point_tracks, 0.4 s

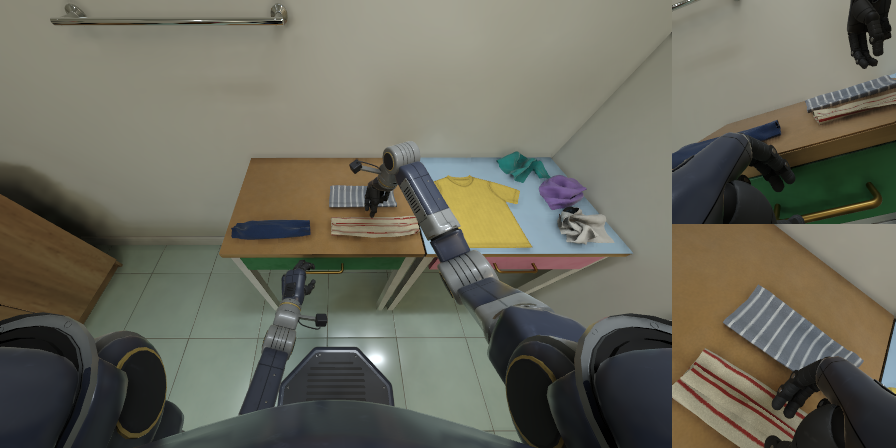R 115 -45 738, -9 84 53, -4 -54 84, 24, tips 15 27 124, 24 67 126, 6 67 125, -10 41 66, -21 39 59. L -81 167 732, 31 0 95, 21 98 -7, 30, tips 15 -24 124, 24 -69 126, 7 -69 125, -10 -41 66, -22 -39 60. Base. Head 0 54. Camera 1448, 0 -58 -81
0: (377.1, 174.5, 0.674)
1: (371.3, 212.7, 0.719)
2: (368.9, 206.2, 0.756)
3: (0.015, 0.027, 0.124)
4: (0.024, 0.067, 0.126)
5: (0.006, 0.067, 0.125)
6: (-0.010, 0.041, 0.066)
7: (-0.021, 0.039, 0.059)
10: (292.4, 283.5, 0.618)
11: (311.8, 281.8, 0.730)
12: (308.8, 266.5, 0.734)
13: (0.015, -0.024, 0.124)
14: (0.024, -0.069, 0.126)
15: (0.007, -0.069, 0.125)
16: (-0.010, -0.041, 0.066)
17: (-0.022, -0.039, 0.060)
base: (0.000, 0.000, 0.000)
head: (0.002, 0.951)

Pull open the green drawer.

0: (377.0, 174.5, 0.674)
1: (371.2, 212.8, 0.719)
2: (368.9, 206.2, 0.756)
3: (0.015, 0.026, 0.125)
6: (-0.010, 0.041, 0.065)
10: (293.1, 285.8, 0.625)
11: (312.2, 282.6, 0.738)
12: (309.0, 267.6, 0.740)
17: (-0.021, -0.040, 0.060)
head: (-0.001, 0.951)
